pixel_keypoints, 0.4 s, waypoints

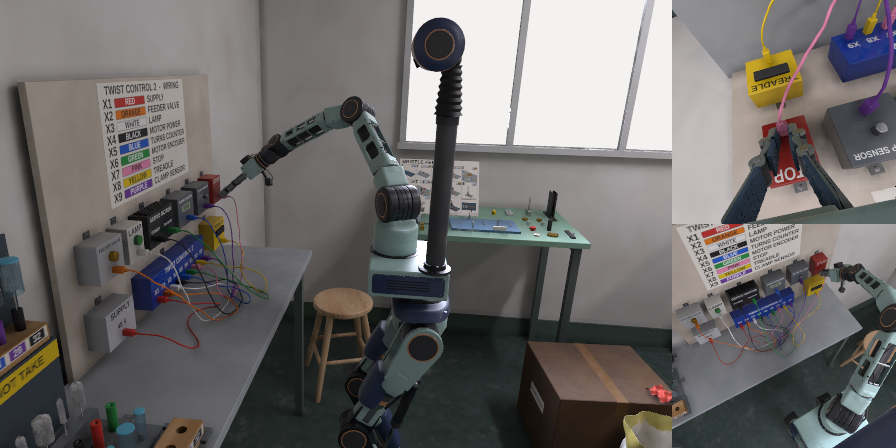R -423 -124 1912, -77 58 28, -12 29 -95, 15. Base. Camera 744, 2 -95 -30

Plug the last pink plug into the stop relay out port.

R408422500386449497385451504 B500500500
